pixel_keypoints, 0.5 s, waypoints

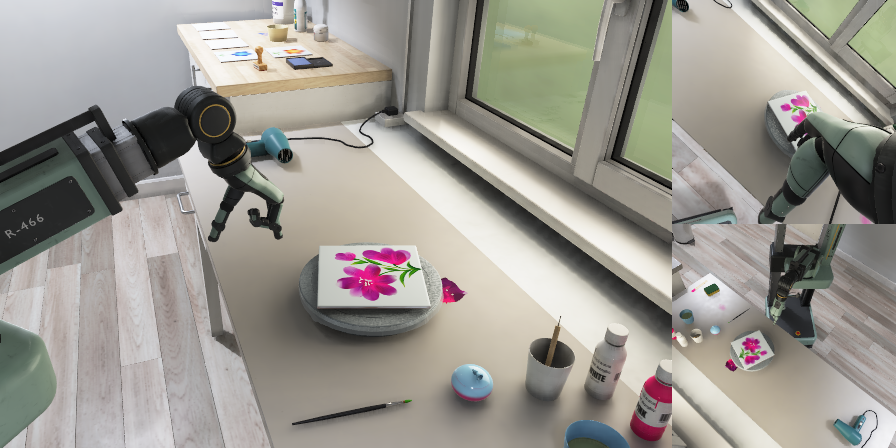R -148 17 955, -23 90 37, 83 -2 55, 72, tips 15 -12 123, 15 106 124, 6 44 74, -10 40 66. Camera 677, 0 -87 -50

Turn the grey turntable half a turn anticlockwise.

R423415499384515497436513500t501500500i500500500m500500500r500500500
